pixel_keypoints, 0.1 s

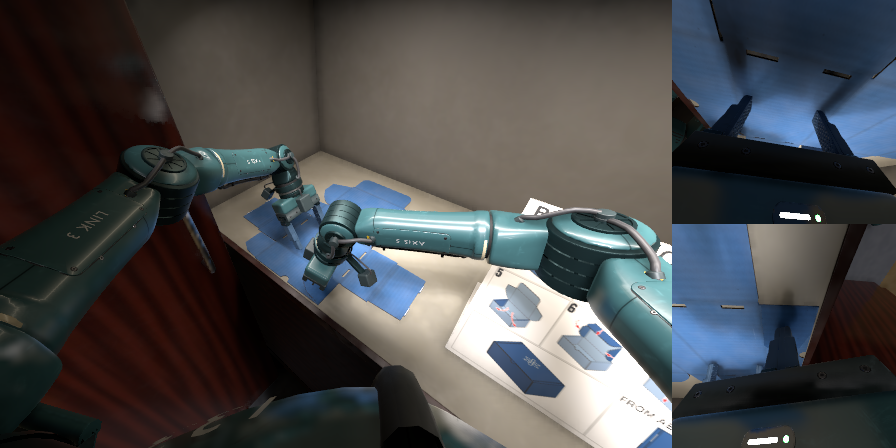R -38 121 583, -23 58 78, -42 67 -62, 0. L -67 28 697, 34 85 40, 63 -52 57, 85. Base. Head 12 42. Camera 506, 0 -74 -67

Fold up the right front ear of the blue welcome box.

R492540513483574511479585511 L457464518487507517461539519 B500500500
